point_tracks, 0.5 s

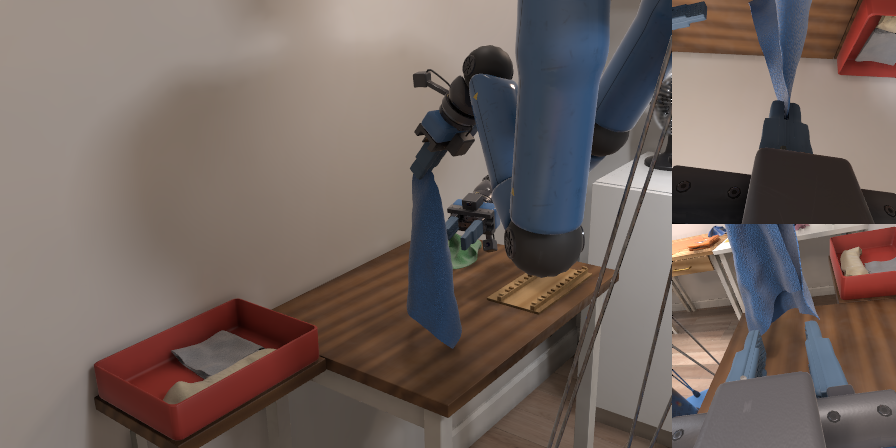R 231 30 1532, -53 47 -71, -84 -14 53, 38. L 148 -96 1359, -39 64 67, -76 19 -62, 2. Base. Camera 702, -5 -94 -33
0: (477.5, 210.7, 1.617)
1: (466.7, 240.8, 1.517)
2: (439.4, 236.3, 1.548)
10: (454.3, 117.5, 1.279)
11: (415.9, 168.7, 1.352)
12: (424.6, 166.8, 1.366)
base: (0.000, 0.000, 0.000)

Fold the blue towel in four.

0: (483.8, 208.6, 1.603)
1: (477.0, 237.4, 1.499)
2: (448.4, 233.5, 1.527)
10: (474.5, 111.5, 1.259)
11: (433.6, 163.0, 1.332)
12: (443.3, 161.6, 1.346)
